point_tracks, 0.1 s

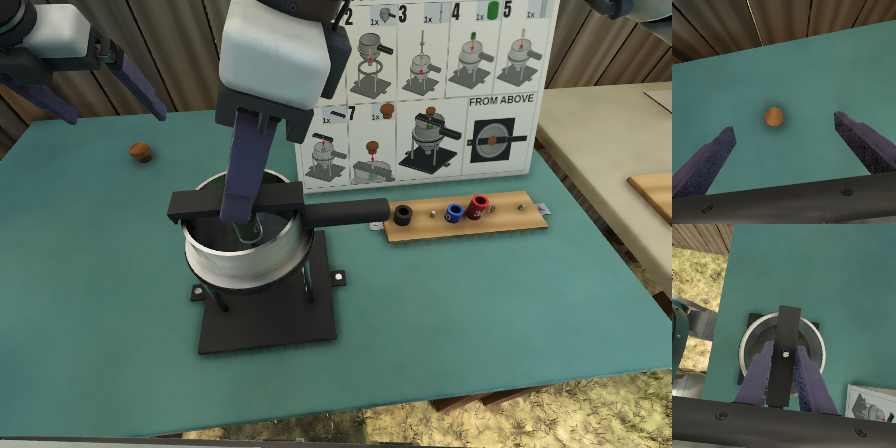R -91 -27 286, -37 60 71, -12 -79 60, 27. L -348 -175 483, -3 22 98, 100 -5 4, 128. Base. Camera 396, 0 -61 -79
0: (263.4, 71.1, 0.200)
1: (234.7, 213.5, 0.271)
2: (238.6, 176.0, 0.300)
10: (44.7, 53.4, 0.366)
11: (161.1, 109.4, 0.486)
12: (64.4, 113.1, 0.480)
base: (0.000, 0.000, 0.000)

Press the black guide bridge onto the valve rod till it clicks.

0: (264.8, 78.7, 0.204)
1: (237.3, 205.6, 0.283)
2: (238.9, 189.6, 0.296)
10: (44.7, 53.4, 0.366)
11: (161.1, 109.4, 0.486)
12: (64.4, 113.0, 0.480)
